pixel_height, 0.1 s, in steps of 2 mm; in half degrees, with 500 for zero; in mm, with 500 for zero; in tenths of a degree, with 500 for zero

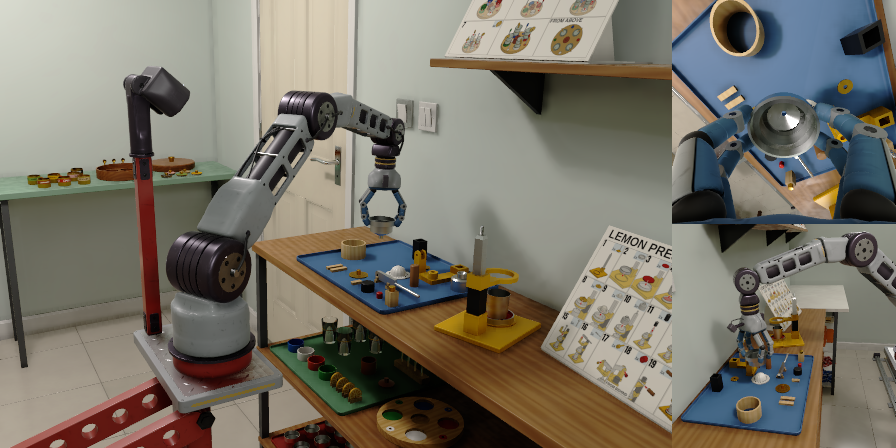R 137 478 1801, -3 100 -3, 100 3 0, 65, tips 19 -40 147, 18 40 147, -18 41 147, -18 -42 147. Base. Camera 1449, 0 26 96, 100 -1 0

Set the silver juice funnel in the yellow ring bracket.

R396221490498500501485t500512498i500484498m500482497r500517498 B500500500
